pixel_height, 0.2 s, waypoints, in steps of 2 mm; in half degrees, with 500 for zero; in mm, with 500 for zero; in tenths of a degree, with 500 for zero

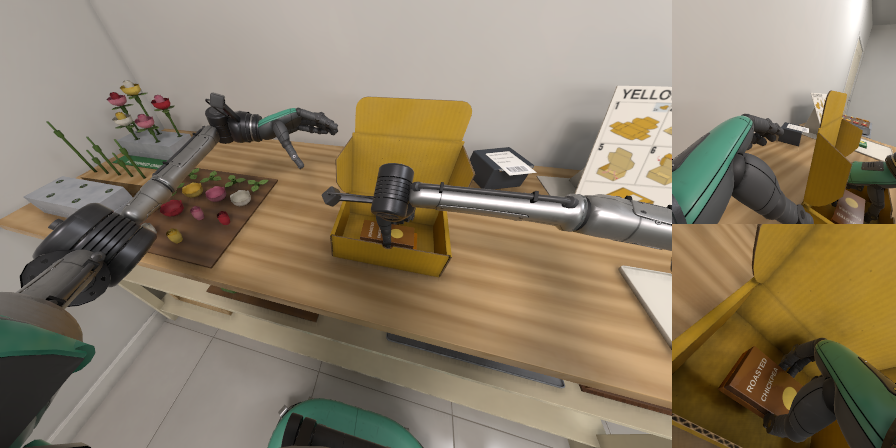R 110 396 348, 13 99 -4, 26 1 97, 53, tips 15 12 124, 24 80 125, 6 80 125, -10 42 56, -22 42 51. L -54 246 487, 75 50 -44, -66 43 -62, 96, tips 15 12 123, 21 -106 124, 4 -106 126, -13 -107 122, -28 -103 103. Base. Camera 1274, -3 72 69, 100 4 0

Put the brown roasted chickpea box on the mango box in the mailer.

R388231439500500500502t500499500i501502500m500502500r499501500l500500500 L315144514t500500501i500500501m500500500r500500500l500499499 B500500500
